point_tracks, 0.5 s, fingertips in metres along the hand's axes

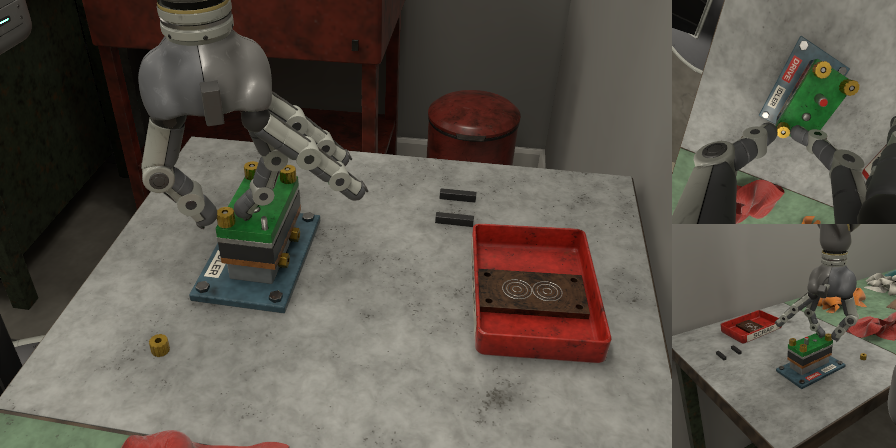R -110 -21 705, 3 80 60, 97 -17 18, 16, tips 0 -21 176, 30 125 156, 0 18 178, -30 125 157. Base. Camera 512, -3 -80 -60
0: (206.5, 90.3, 0.633)
1: (205.1, 204.4, 0.702)
2: (241.4, 198.4, 0.708)
3 thumb: (0.000, -0.021, 0.176)
4 index: (0.030, 0.125, 0.156)
5 middle: (0.000, 0.018, 0.178)
6 ring: (-0.030, 0.125, 0.157)
base: (0.000, 0.000, 0.000)

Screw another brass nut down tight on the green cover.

0: (206.6, 90.5, 0.633)
1: (213.6, 204.1, 0.702)
2: (233.2, 198.9, 0.708)
3 thumb: (0.000, -0.009, 0.172)
4 index: (0.030, 0.115, 0.165)
5 middle: (0.000, 0.002, 0.171)
6 ring: (-0.030, 0.115, 0.164)
